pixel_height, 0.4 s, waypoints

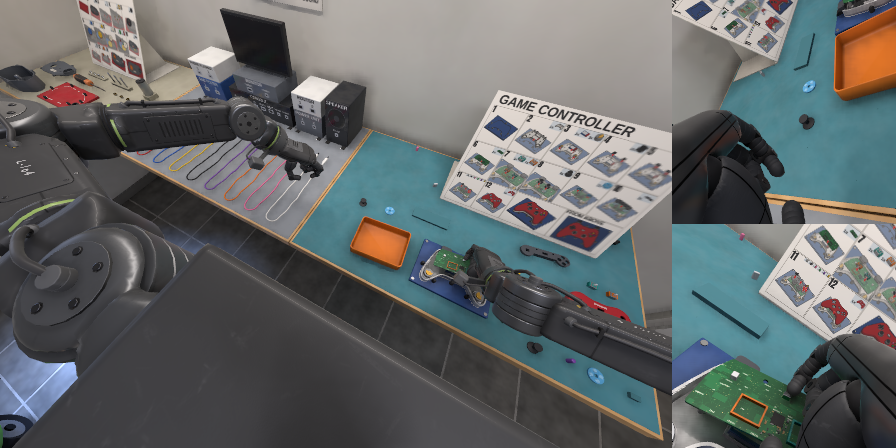R 303 517 191, -11 98 16, 49 -9 87, 23, tips 14 15 91, 14 63 91, 5 38 54, -8 35 48, -18 35 43. L -80 442 408, 0 100 0, -98 0 -19, 12, tips 14 -22 90, 14 -57 92, 6 -37 63, -9 -34 56, -18 -33 50. Base. Head 29 59. Camera 565, 0 85 52, 100 0 0

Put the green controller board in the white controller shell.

R461267049505499506485t500504499i500495499m500500500r500499501l500500500 L305178123500500500501t500501500i500500500m500500500r500500500l500500500 B500500500
